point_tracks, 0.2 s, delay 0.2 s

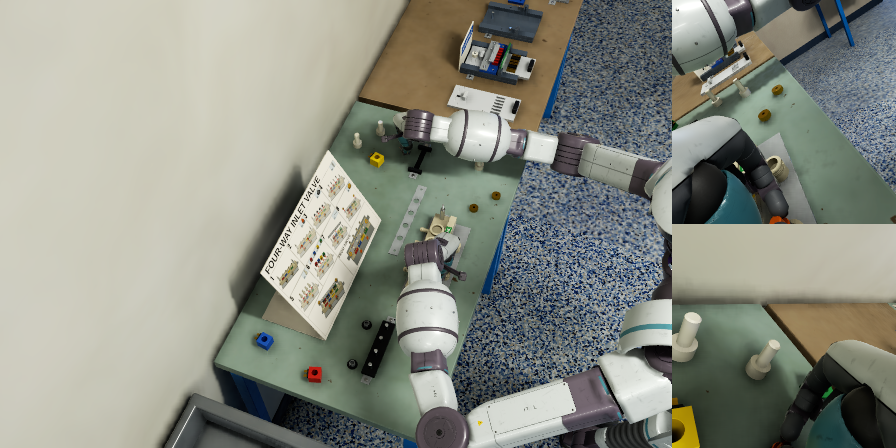R 214 -249 2307, 7 54 84, -13 -83 55, 0, tips 24 43 133, 27 69 135, 9 56 78. L 302 120 2007, 10 56 82, -39 78 -49, 0, tips 24 -43 133, 27 -69 136, 9 -55 83. Base. Camera 1772, -7 -57 -82
0: (402.8, 119.2, 2.206)
1: (403.1, 146.7, 2.301)
2: (401.9, 141.9, 2.312)
3: (0.024, 0.043, 0.133)
4: (0.027, 0.069, 0.135)
5: (0.009, 0.056, 0.078)
10: (445.5, 243.2, 1.908)
11: (443.4, 269.6, 2.002)
12: (445.7, 263.7, 2.011)
13: (0.024, -0.043, 0.133)
14: (0.027, -0.069, 0.136)
15: (0.009, -0.055, 0.083)
base: (0.000, 0.000, 0.000)

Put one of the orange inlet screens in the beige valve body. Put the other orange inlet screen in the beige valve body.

0: (402.7, 119.6, 2.208)
1: (403.1, 147.2, 2.303)
2: (402.0, 142.2, 2.314)
3: (0.025, 0.047, 0.131)
4: (0.029, 0.063, 0.132)
10: (443.8, 243.5, 1.911)
11: (443.8, 270.2, 2.003)
12: (446.1, 264.3, 2.013)
13: (0.024, -0.045, 0.132)
14: (0.027, -0.066, 0.135)
